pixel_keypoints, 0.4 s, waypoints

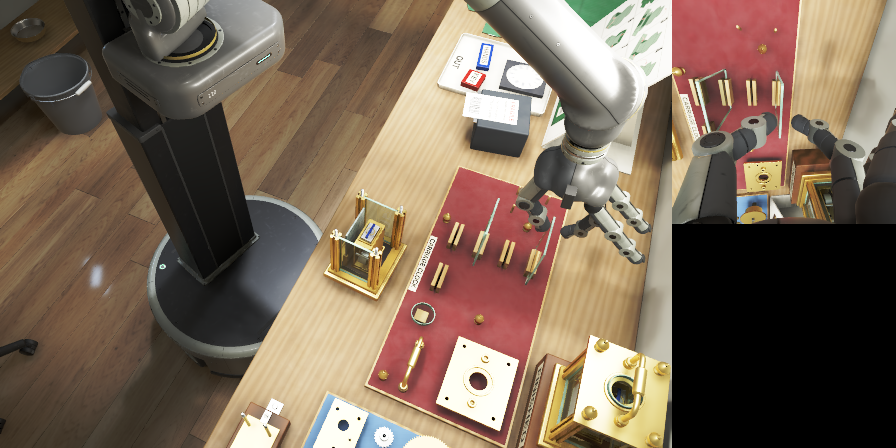R 368 1 878, 12 60 79, 90 27 -34, 17, tips 0 -21 176, 30 125 157, 0 19 178, -30 123 159. Base. Camera 885, -1 -56 -83

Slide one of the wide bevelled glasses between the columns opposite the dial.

R728444528t500500500i500499500m500500500r500502498 B500500500
